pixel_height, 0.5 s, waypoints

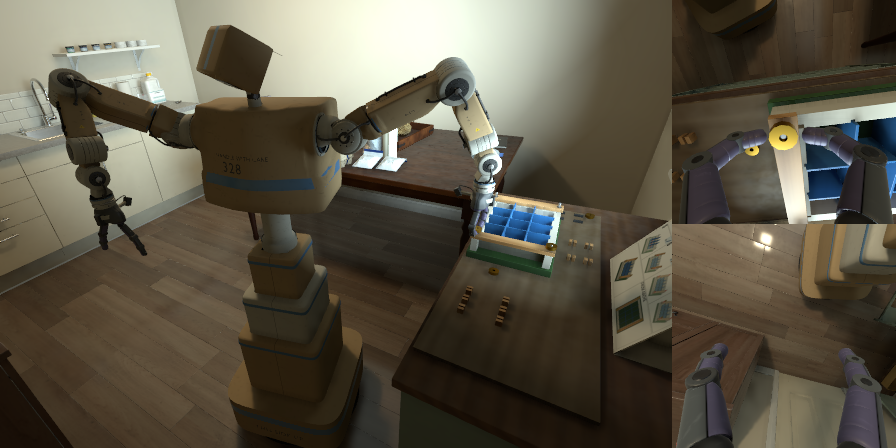R -679 565 910, 0 100 0, 96 0 -29, 126, tips 0 -74 146, 0 74 147. L 413 613 982, 1 100 0, 61 -1 79, 36, tips 0 27 130, 0 -26 131. Base. Camera 713, -3 49 87, 100 6 0

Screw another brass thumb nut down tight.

R123248148500500500500 L476231100499364500501t500500500i500499499 B499500500
